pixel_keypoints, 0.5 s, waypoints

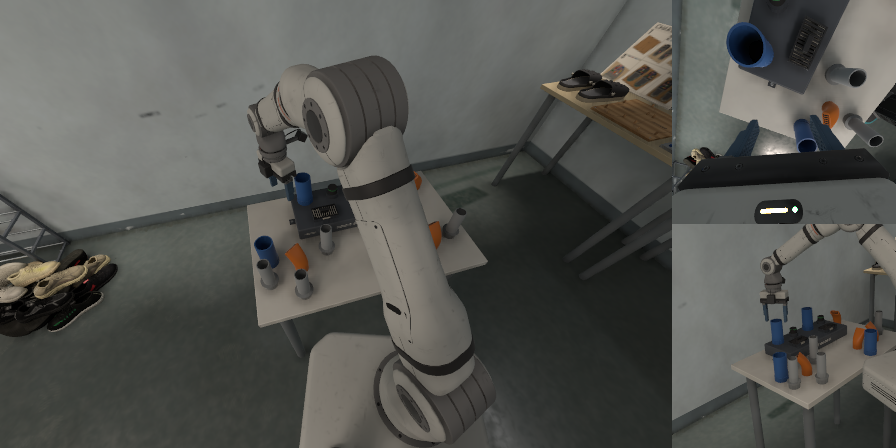R -161 -104 766, -1 62 79, 69 57 -44, 73. Base. Camera 753, 0 -62 -79

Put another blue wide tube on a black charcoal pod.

R420457479414505445446496518 B500500500
